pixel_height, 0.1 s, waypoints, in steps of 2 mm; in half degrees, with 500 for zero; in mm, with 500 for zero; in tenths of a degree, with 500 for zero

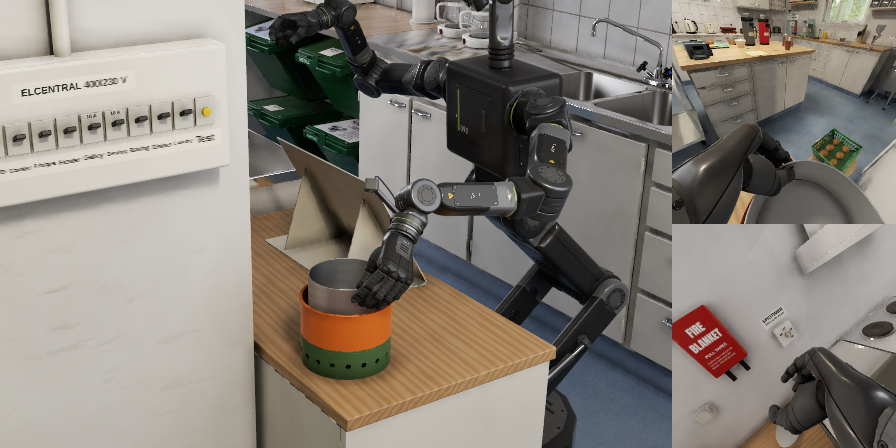R -133 519 2599, -22 33 -92, -97 -5 22, 22, tips 15 21 124, 15 72 125, 6 43 74, -10 40 66, -21 39 59. L 47 813 1690, -61 78 -10, -17 -1 98, 0, tips 16 -39 124, 21 -51 125, 4 -50 125, -13 -47 121, -27 -49 110. Base. Camera 1782, 0 37 93, 100 -1 0

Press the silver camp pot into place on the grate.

R282038631500500500499t500500500i500500500m500500500r500500500l500500500 L358297483498500501500t501502500i501498500m500499500r500499500l500498500 B500500501
